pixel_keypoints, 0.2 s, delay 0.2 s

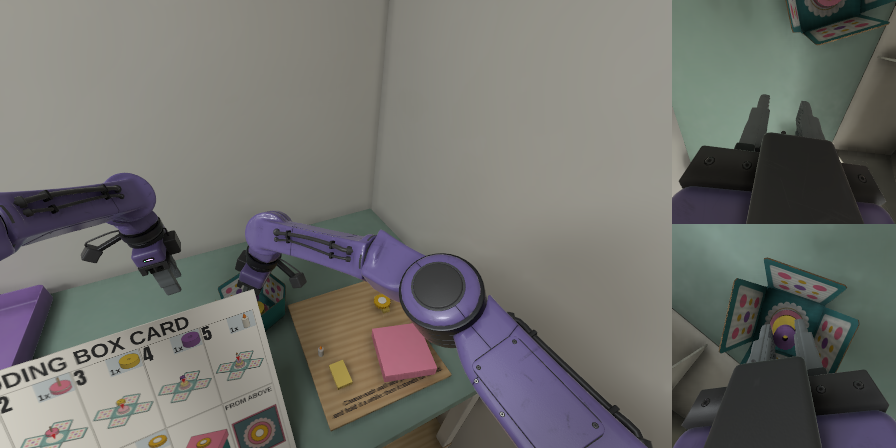R -196 160 707, -35 69 63, 22 -59 78, 27. L -348 121 653, 6 78 63, 38 56 -73, 35. Base. Camera 640, 0 -80 -61

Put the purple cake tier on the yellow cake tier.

R426563518412619521420600512 L312520500 B500500500
